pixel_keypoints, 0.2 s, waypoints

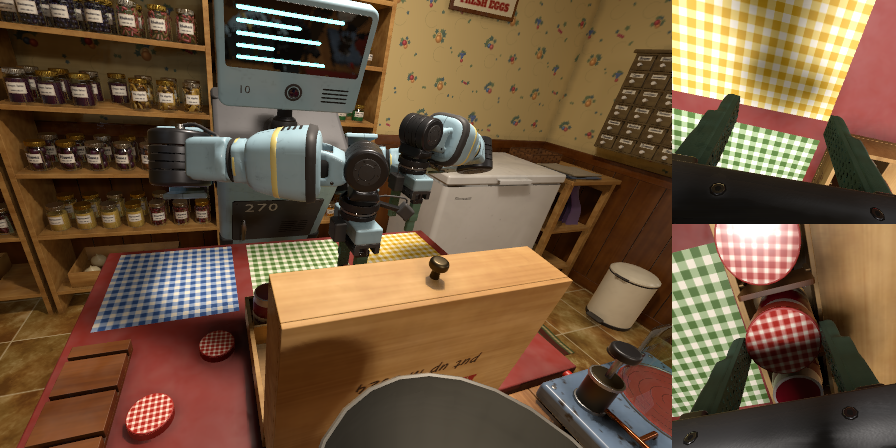R 25 90 613, -10 88 46, 33 46 -82, 57. L 157 -13 786, -12 89 45, 34 46 -82, 70. Base. Camera 468, 11 -89 -45

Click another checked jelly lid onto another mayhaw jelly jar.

R520489506505559498519589512 L574420499573503499554479499 B500500500
